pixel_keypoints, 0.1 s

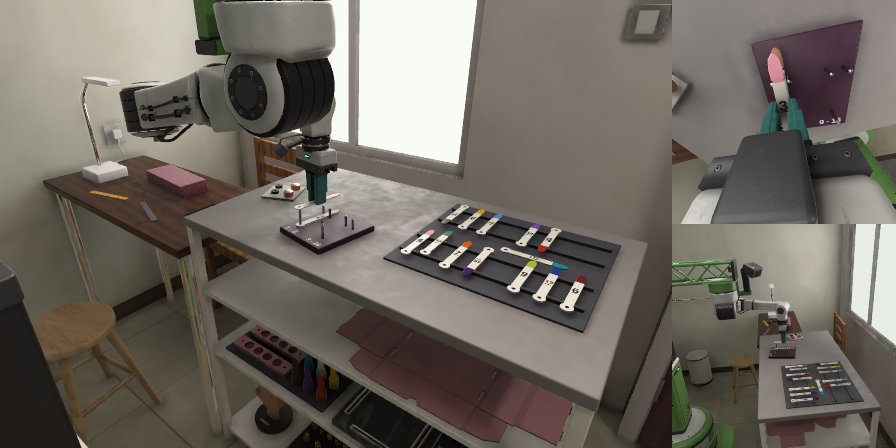R -45 -64 1037, 1 90 44, 66 33 -68, 15. Base. Camera 1321, -1 -90 -44

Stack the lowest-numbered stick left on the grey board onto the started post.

R479388501477458499484463503 B500500500
